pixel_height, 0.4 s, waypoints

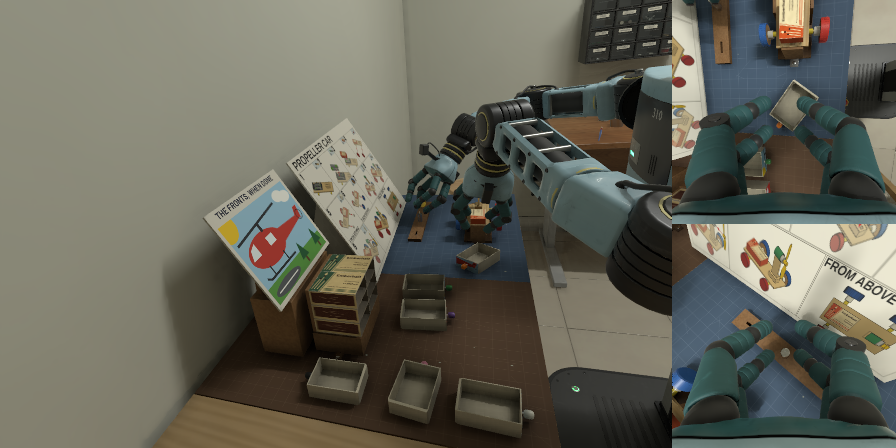R 158 390 920, -66 71 -26, -36 0 93, 22, tips 19 -19 131, 19 19 131, -19 19 131, -19 -19 131. L 234 344 695, -3 91 41, 93 17 -32, 25, tips 18 20 131, 19 -21 131, -19 -20 131, -19 20 131. Base. Camera 450, -6 41 91, 99 14 0

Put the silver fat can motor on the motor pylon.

R415209044500500500499t500501500i500500500m500500500r500500500 L477218106500500500501t500500500i500500500m500500500r500500500 B500500500
